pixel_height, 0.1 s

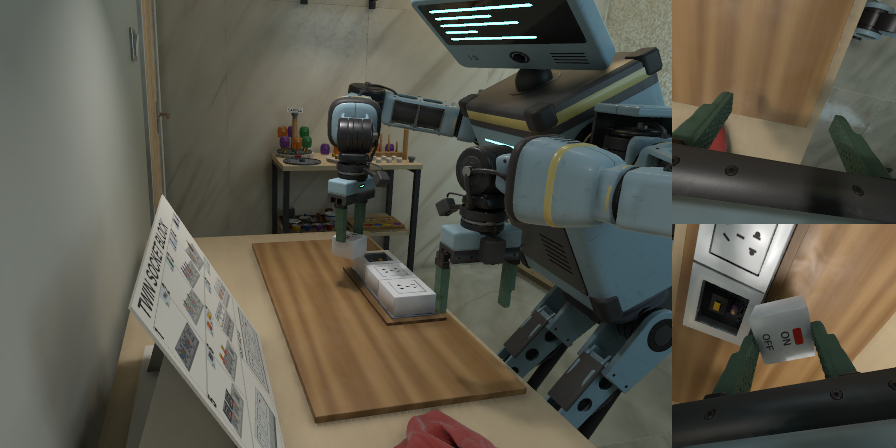R 41 330 1082, -1 100 0, -59 0 -81, 54. L 226 336 758, 0 100 0, 96 0 27, 100. Base. Camera 460, 1 28 96, 100 -3 0

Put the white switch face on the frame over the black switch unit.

R361229132500534499494 L472300124500500500500 B500500500
